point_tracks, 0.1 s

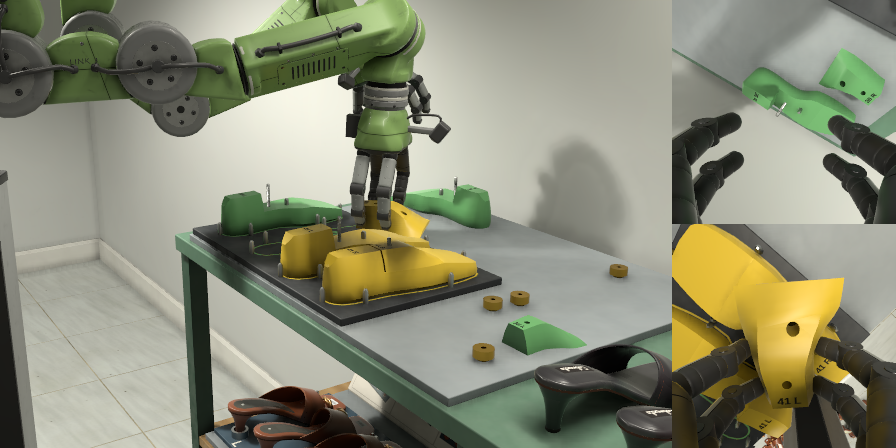R 61 -17 1215, -4 95 30, -31 27 -91, 48, tips 18 -32 146, 18 32 146, -18 30 146, -18 -24 145. L 116 -188 1542, 53 78 33, -71 20 67, 70, tips 18 43 146, 18 -43 146, -18 -43 146, -18 43 146. Base. Camera 474, 0 -96 -29
0: (383.2, 126.9, 1.179)
1: (384.4, 205.1, 1.246)
2: (371.8, 217.6, 1.184)
3: (0.018, -0.032, 0.146)
4: (0.018, 0.032, 0.146)
5: (-0.018, 0.030, 0.146)
6: (-0.018, -0.024, 0.145)
10: (365.1, 60.7, 1.502)
11: (381.2, 124.6, 1.572)
12: (419.5, 110.3, 1.512)
13: (0.018, 0.043, 0.146)
14: (0.018, -0.043, 0.146)
15: (-0.018, -0.043, 0.146)
16: (-0.018, 0.043, 0.146)
base: (0.000, 0.000, 0.000)

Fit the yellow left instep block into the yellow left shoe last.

0: (365.1, 121.9, 1.225)
1: (358.9, 198.9, 1.284)
2: (361.3, 208.5, 1.233)
3: (0.018, 0.006, 0.130)
4: (0.018, -0.018, 0.119)
5: (-0.018, -0.018, 0.120)
6: (-0.018, 0.018, 0.121)
10: (365.0, 60.7, 1.502)
11: (381.0, 124.5, 1.571)
12: (419.5, 110.1, 1.511)
13: (0.018, 0.043, 0.147)
14: (0.018, -0.043, 0.147)
15: (-0.018, -0.043, 0.147)
16: (-0.018, 0.043, 0.147)
